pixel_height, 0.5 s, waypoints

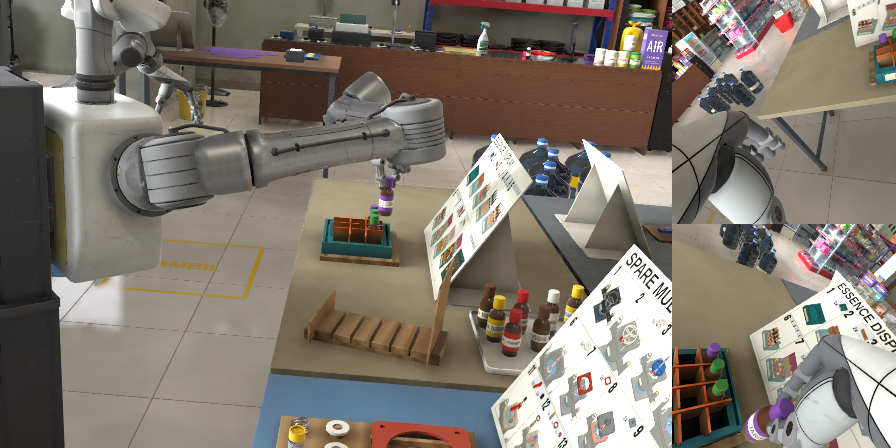R 153 455 1669, -1 100 -1, 74 1 67, 7, tips 16 34 134, 17 66 135, 7 49 68, -11 46 60. L -378 409 1942, 0 100 0, -79 0 -61, 104, tips 9 10 133, 25 -112 135, 7 -113 135, -11 -113 131. Base. Camera 655, 2 32 95, 100 -7 0

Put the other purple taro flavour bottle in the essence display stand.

R377194154501499500493t500512496i502488495m500500500r500499501 L176120246500500500500 B500500500
